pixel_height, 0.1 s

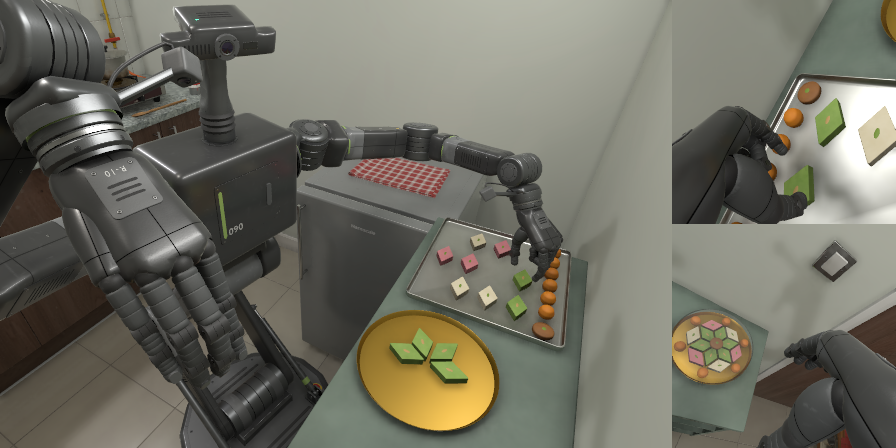R -120 257 236, 0 100 0, 75 0 -66, 96, tips 15 -12 123, 21 106 124, 4 106 125, -13 107 122, -28 104 102. L 439 593 691, 0 100 0, -43 0 90, 28, tips 15 -17 125, 15 -77 126, 6 -44 74, -9 -40 66, -21 -39 59. Base. Camera 655, 1 57 82, 100 -2 0

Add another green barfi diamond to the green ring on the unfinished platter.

R186311399 L528263062500490500501t500500500i500500500m500500500r500500500l500500500 B500500500
